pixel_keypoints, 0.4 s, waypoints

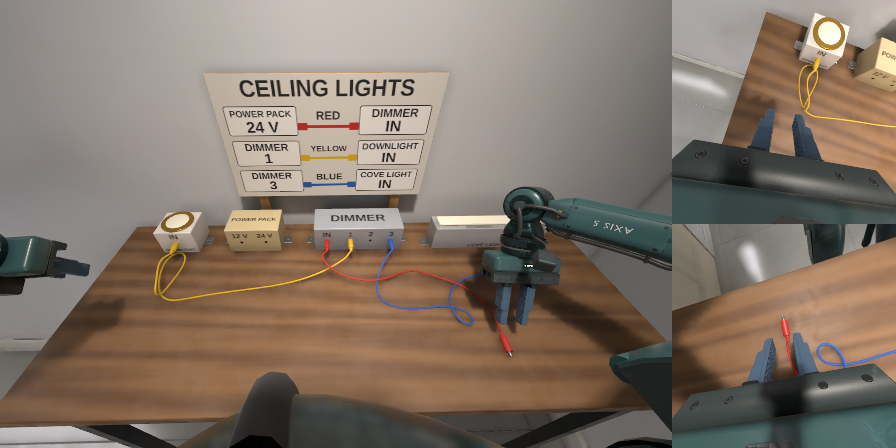R 326 172 496, -3 98 17, -100 -3 3, 26. L -443 77 443, -5 31 95, 99 -7 8, 26. Base. Head -12 42. Camera 513, 0 -74 -67

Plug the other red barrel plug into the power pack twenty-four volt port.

R677576517681667517656666516
